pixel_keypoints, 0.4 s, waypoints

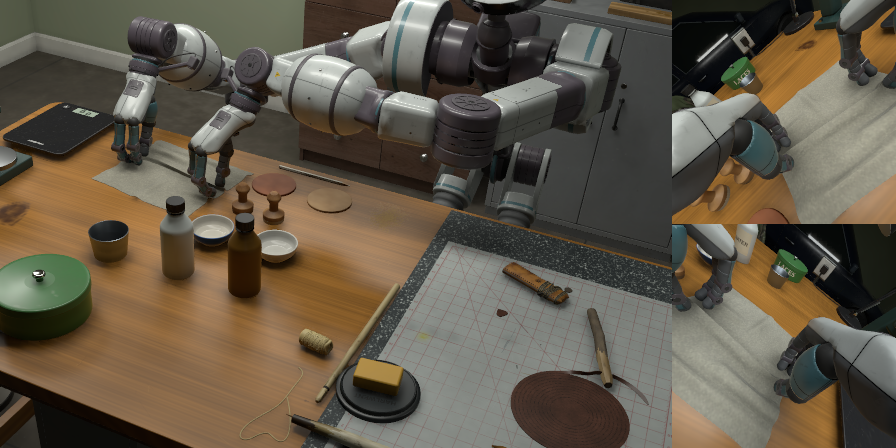R -431 -156 1865, -7 84 54, -35 48 -80, 17, tips 21 39 153, 30 77 154, 6 77 155. L -257 -87 1780, -5 84 55, 66 -38 65, 16, tips 22 -40 153, 30 -76 154, 6 -76 154. Camera 1840, 6 -84 -54

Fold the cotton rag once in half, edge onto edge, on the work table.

R301317501308387500297398497t500497500i500502501m500502500 L376361500384432501370443499t500500500i499499501m500500500
